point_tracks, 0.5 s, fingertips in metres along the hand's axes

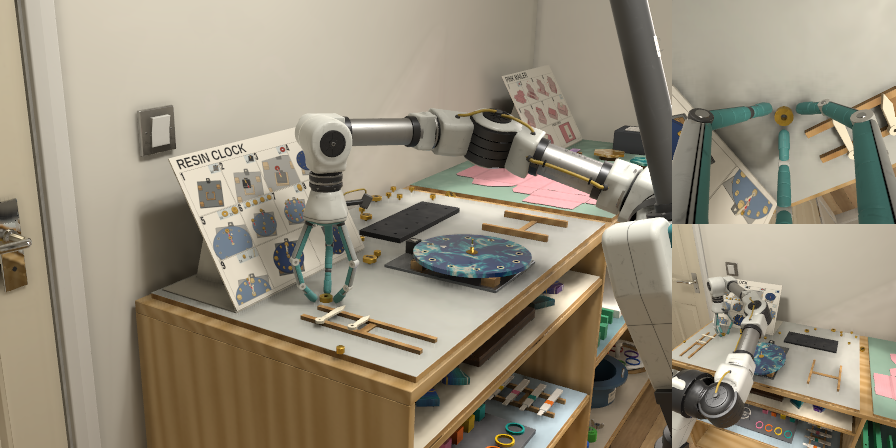R -19 130 1458, 0 95 30, -9 30 -95, 35, tips 0 -24 200, 21 12 199, -21 12 199. Base. Camera 1418, 0 -95 -30
0: (324.9, 231.4, 1.421)
1: (326.5, 287.1, 1.484)
2: (323.4, 298.5, 1.432)
3 thumb: (0.000, -0.024, 0.200)
4 index: (0.021, 0.012, 0.199)
5 middle: (-0.021, 0.012, 0.199)
base: (0.000, 0.000, 0.000)

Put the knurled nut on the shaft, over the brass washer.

0: (325.0, 232.0, 1.422)
1: (326.2, 288.8, 1.479)
2: (323.8, 297.9, 1.438)
3 thumb: (0.000, -0.016, 0.200)
4 index: (0.017, 0.010, 0.199)
5 middle: (-0.017, 0.010, 0.199)
